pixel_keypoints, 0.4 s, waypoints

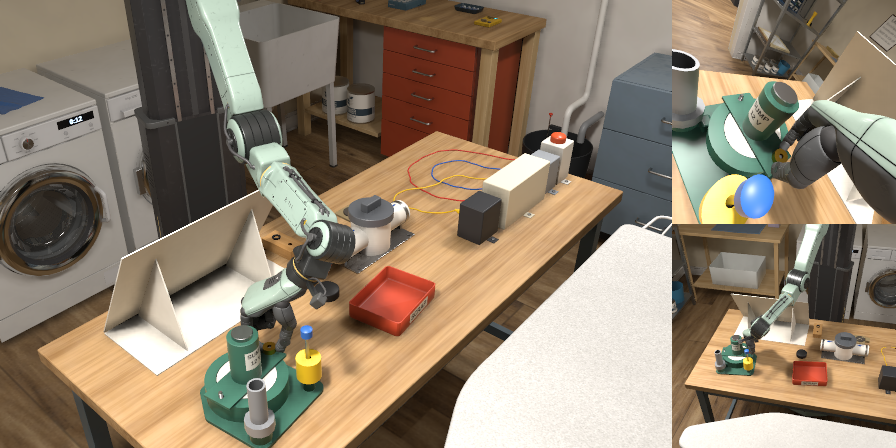R -130 233 1327, 2 85 52, -99 -4 10, 10, tips 19 35 148, 21 76 150, 8 53 76, -14 52 68. Base. Camera 1819, -1 -85 -53

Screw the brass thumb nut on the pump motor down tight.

R428604500442678500423677500t493496500i507504500m500500504r500499503 B500500500
